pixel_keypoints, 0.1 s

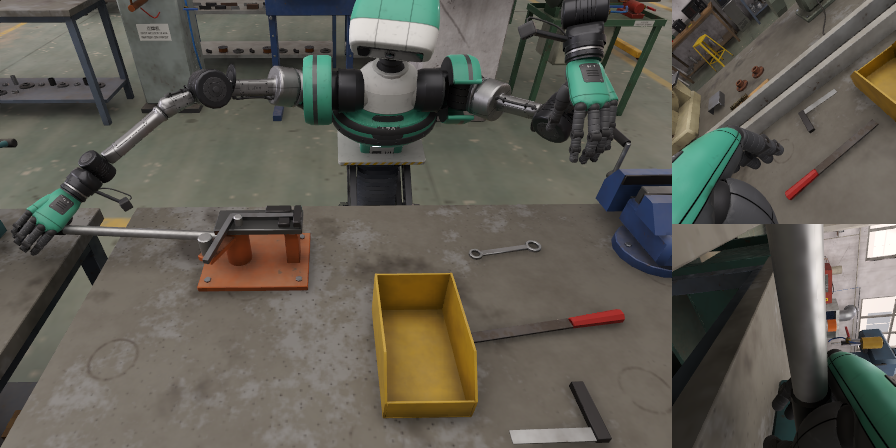R -684 48 978, -70 65 30, 4 46 -89, 22, tips 14 28 125, 21 65 125, 4 65 125, -12 65 122, -27 68 109. L 421 -155 789, 0 78 63, -2 -63 78, 96, tips 15 12 123, 21 -106 124, 4 -106 125, -13 -107 122, -28 -104 102. Camera 707, 0 -77 -64

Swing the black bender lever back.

R229486487207531486200540500t501507499i500499500m500500500r500500500l500499500 L749277500712352500739397500
